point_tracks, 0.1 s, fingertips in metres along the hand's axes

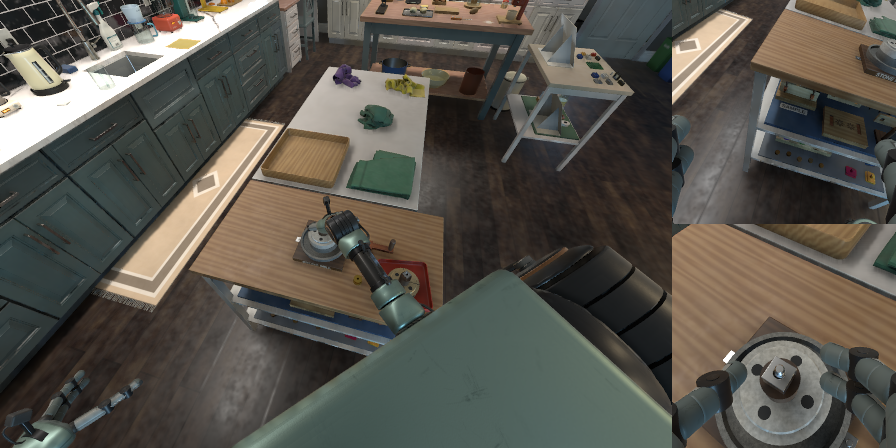R -40 -9 873, -24 -7 97, 93 -30 21, 52, tips 0 -35 146, 12 34 147, -12 34 147. L -507 351 565, 17 -37 92, 98 -4 -20, 126, tips 0 75 145, 12 -74 147, -12 -74 147. Base. Head -30 52. Camera 841, 0 -61 -79
0: (331.3, 223.1, 0.757)
1: (313.1, 223.7, 0.866)
2: (333.0, 217.3, 0.881)
3 thumb: (0.000, -0.035, 0.146)
4 index: (0.012, 0.034, 0.147)
5 middle: (-0.012, 0.034, 0.147)
10: (37.9, 445.6, 0.455)
11: (132.2, 385.0, 0.550)
12: (78.7, 379.8, 0.579)
13 thumb: (0.000, 0.075, 0.145)
14 index: (0.012, -0.074, 0.147)
15 middle: (-0.012, -0.074, 0.147)
base: (0.000, 0.000, 0.000)
head: (-0.524, 0.908)

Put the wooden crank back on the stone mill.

0: (338.1, 213.1, 0.735)
1: (320.2, 219.7, 0.845)
2: (339.7, 210.7, 0.859)
3 thumb: (0.000, -0.036, 0.146)
10: (38.1, 445.4, 0.455)
11: (132.3, 384.9, 0.551)
12: (78.8, 379.6, 0.579)
